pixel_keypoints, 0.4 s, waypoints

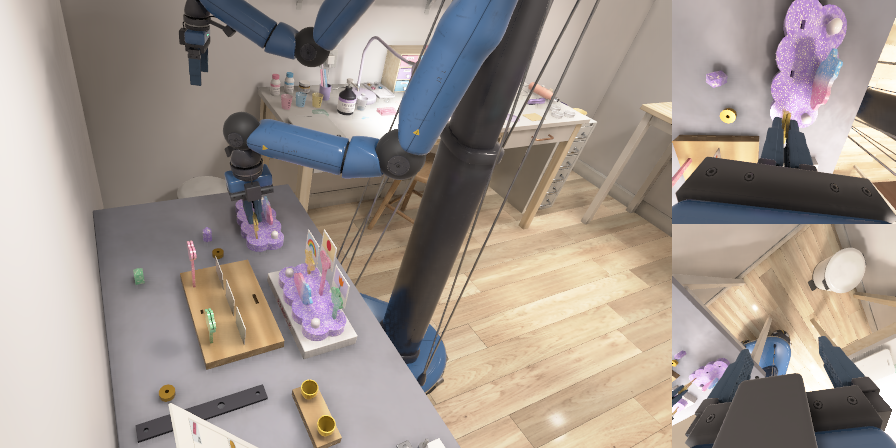R -380 -419 1257, -14 78 61, -5 -62 78, 94. L -192 -18 1053, -1 76 66, 93 -23 28, 9. Base. Camera 742, 14 -78 -61

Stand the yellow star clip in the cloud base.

R362208500 L419425509425488505415490506 B500500500
